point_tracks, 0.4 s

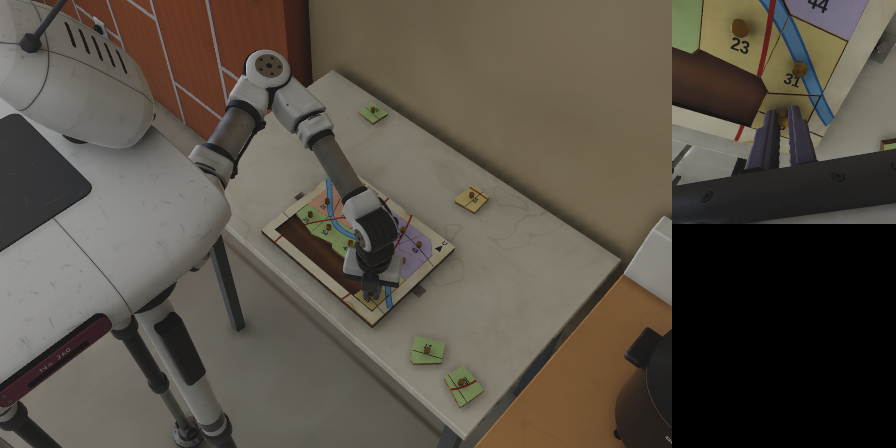R 74 142 1370, 1 59 81, 98 16 -13, 10. Base. Camera 1223, -1 -59 -81
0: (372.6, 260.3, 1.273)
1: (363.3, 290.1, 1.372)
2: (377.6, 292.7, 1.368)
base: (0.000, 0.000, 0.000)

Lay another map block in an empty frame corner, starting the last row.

0: (372.6, 260.3, 1.273)
1: (358.5, 289.3, 1.373)
2: (382.6, 293.6, 1.367)
